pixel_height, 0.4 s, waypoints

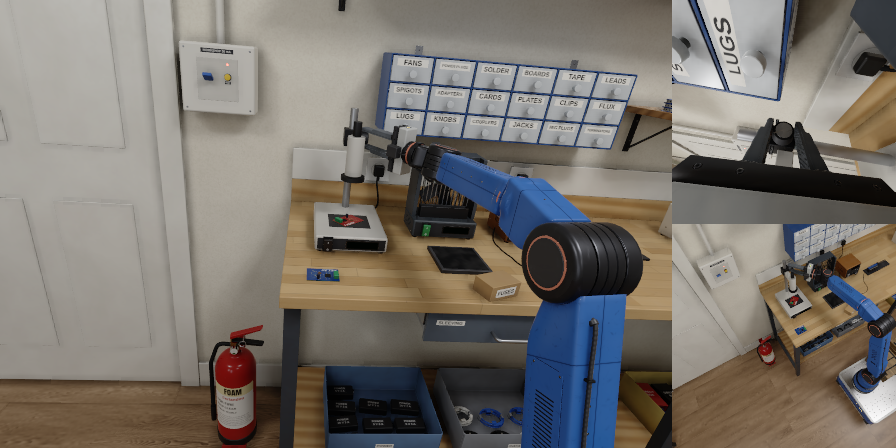R 111 233 1204, -67 -4 74, -1 100 5, 38. Camera 508, 3 40 92, 100 -8 0

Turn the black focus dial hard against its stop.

R365137275474500499482
